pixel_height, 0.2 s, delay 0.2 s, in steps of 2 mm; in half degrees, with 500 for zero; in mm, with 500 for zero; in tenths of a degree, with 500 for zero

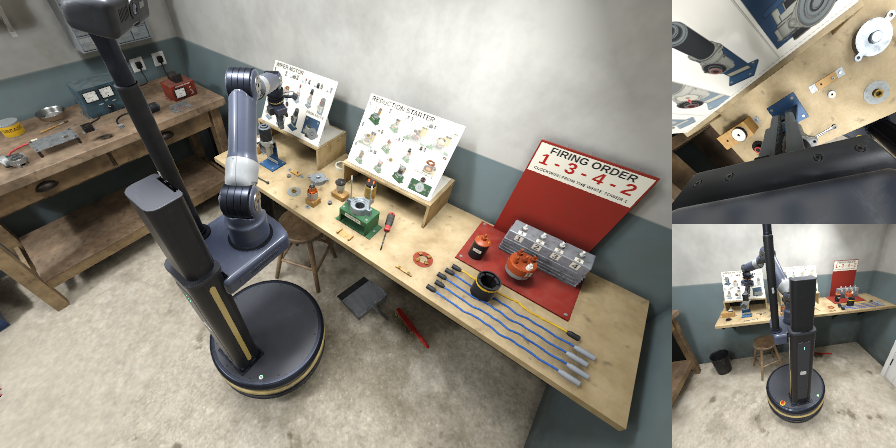R -258 733 1335, 2 99 14, 52 11 -85, 8. Base. Camera 1771, 0 73 69, 100 0 0

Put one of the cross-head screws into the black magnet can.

R264113541494570500492 B500500500
